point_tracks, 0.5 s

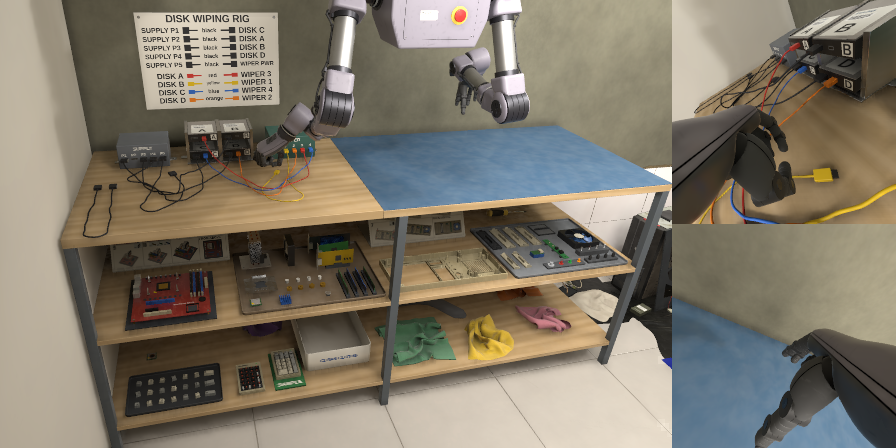R 477 -445 2017, -3 88 48, 9 -47 88, 96, tips 15 -12 123, 26 105 124, 5 106 125, -16 106 122, -40 102 103. L -229 -194 1818, -4 79 61, 99 -6 14, 5, tips 15 -32 108, 22 -61 110, 5 -44 75, -11 -40 66, -27 -38 60. Base. Camera 736, 3 -88 -47
0: (465.2, 74.1, 1.960)
1: (462.4, 110.4, 1.966)
2: (458.8, 101.9, 2.068)
3: (0.015, -0.012, 0.123)
4: (0.026, 0.105, 0.124)
5: (0.005, 0.106, 0.125)
6: (-0.016, 0.106, 0.122)
7: (-0.040, 0.102, 0.103)
10: (266.8, 135.2, 1.745)
11: (271.7, 166.2, 1.820)
12: (264.4, 166.5, 1.816)
13: (0.015, -0.032, 0.108)
14: (0.022, -0.061, 0.110)
15: (0.005, -0.044, 0.075)
16: (-0.011, -0.040, 0.066)
17: (-0.027, -0.038, 0.060)
base: (0.000, 0.000, 0.000)

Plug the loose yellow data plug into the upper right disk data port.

0: (465.1, 74.1, 1.960)
1: (462.2, 110.4, 1.966)
2: (458.6, 101.9, 2.068)
10: (271.4, 138.7, 1.746)
11: (276.5, 169.5, 1.821)
12: (269.1, 169.6, 1.819)
13: (0.015, -0.033, 0.108)
14: (0.022, -0.060, 0.109)
16: (-0.012, -0.040, 0.066)
17: (-0.027, -0.038, 0.059)
